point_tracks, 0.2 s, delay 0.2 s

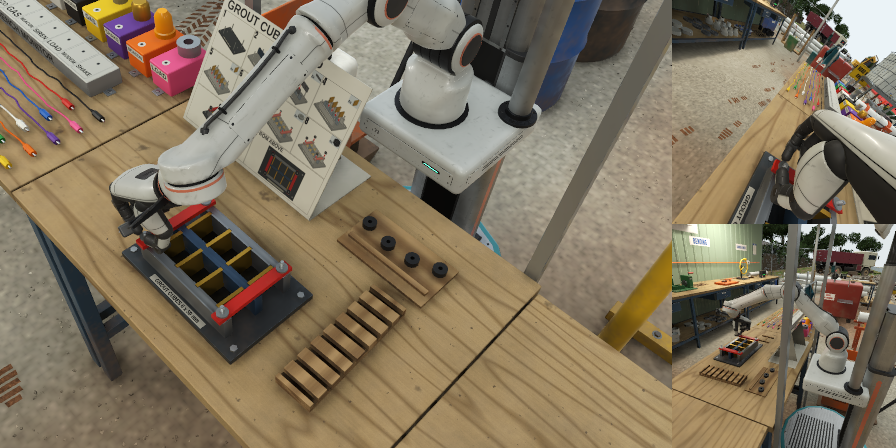R -346 25 1164, -11 64 76, -72 -58 39, 5, tips 24 48 155, 26 83 157, 9 64 91, -14 60 81, -31 59 73. Base. Camera 1011, 7 -64 -77
0: (136.4, 191.7, 1.073)
1: (148.8, 240.6, 1.159)
2: (140.7, 232.7, 1.169)
3: (0.024, 0.048, 0.155)
4: (0.026, 0.083, 0.157)
5: (0.009, 0.064, 0.091)
6: (-0.014, 0.060, 0.081)
7: (-0.031, 0.059, 0.073)
base: (0.000, 0.000, 0.000)

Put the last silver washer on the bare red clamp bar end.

0: (137.3, 193.8, 1.078)
1: (148.8, 241.6, 1.164)
2: (142.2, 235.2, 1.172)
3: (0.025, 0.051, 0.153)
4: (0.026, 0.080, 0.154)
6: (-0.015, 0.060, 0.081)
7: (-0.030, 0.059, 0.073)
